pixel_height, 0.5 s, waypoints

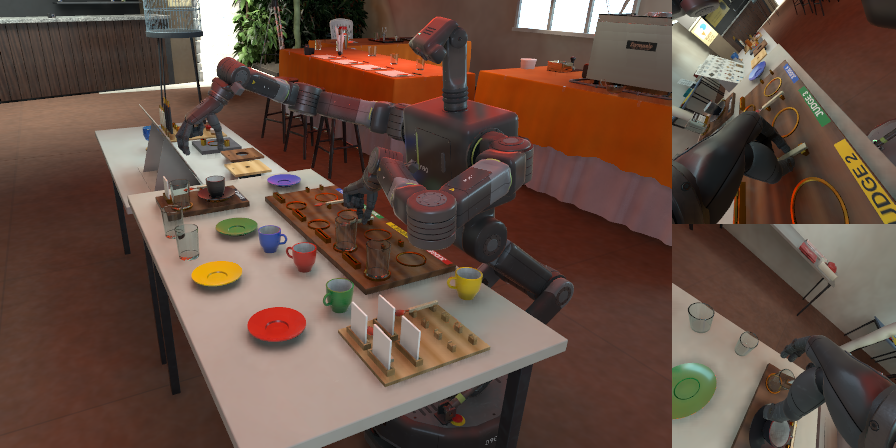R -365 408 1433, 1 100 0, -90 0 -44, 79, tips 15 -1 124, 24 92 125, 6 95 125, -10 40 67, -21 39 60. L 79 578 1351, -5 100 3, 48 5 -87, 1, tips 15 -34 124, 16 -56 126, 7 -44 66, -10 -42 59, -22 -41 53. Base. Camera 622, 1 40 91, 100 -1 0

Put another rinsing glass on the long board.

R178176157500518500496t500503500i499500500m500497500r500500499l500500499 L361202089499500498507t501503500i499493500m500500502r500499503l500500502 B500500500
